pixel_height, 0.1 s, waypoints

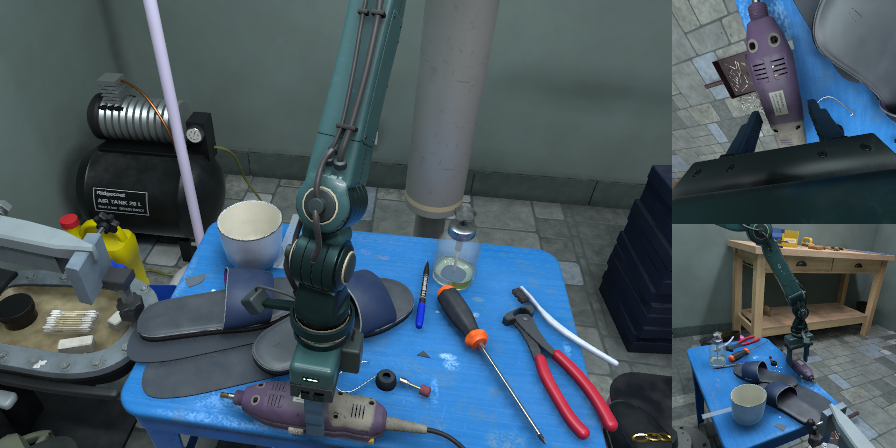R -16 579 369, -2 100 -8, 19 9 98, 65. Camera 624, 0 63 78, 100 0 0

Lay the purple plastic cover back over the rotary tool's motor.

R321401043499501500492
